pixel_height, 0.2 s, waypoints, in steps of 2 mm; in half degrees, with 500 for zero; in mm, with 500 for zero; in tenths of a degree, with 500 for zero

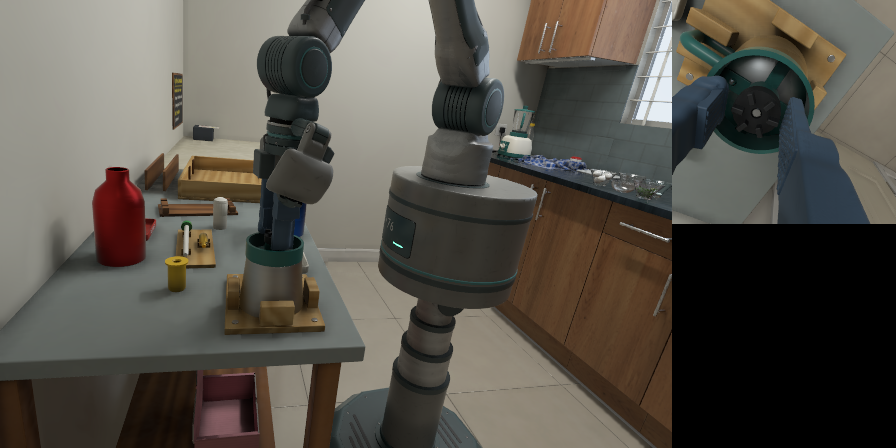R -58 221 573, 0 100 1, 47 1 -88, 45. Base. Camera 1171, 4 31 95, 99 -12 0

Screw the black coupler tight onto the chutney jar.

R286239475499445499500 B500500500
